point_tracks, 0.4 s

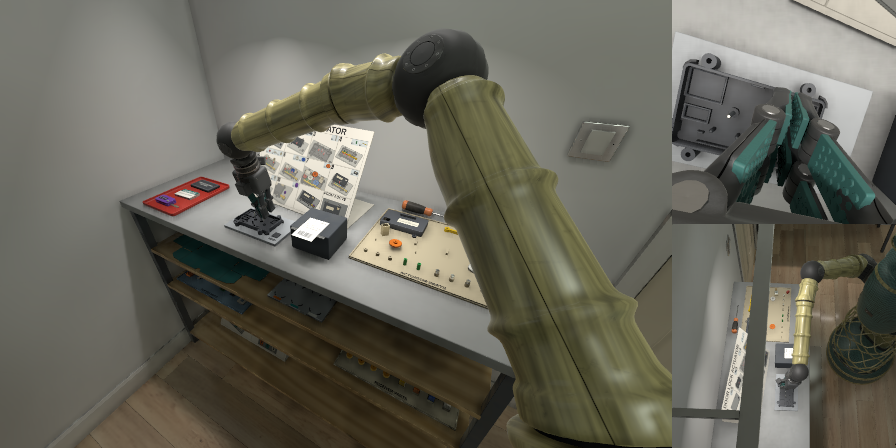R -210 -45 837, 13 67 73, 87 27 -41, 3. Base. Camera 489, 0 -83 -55
0: (251.0, 176.2, 0.749)
1: (262.0, 207.2, 0.841)
2: (267.7, 209.0, 0.832)
base: (0.000, 0.000, 0.000)

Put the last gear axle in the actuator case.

0: (252.1, 179.1, 0.754)
1: (263.2, 209.7, 0.845)
2: (268.3, 211.4, 0.837)
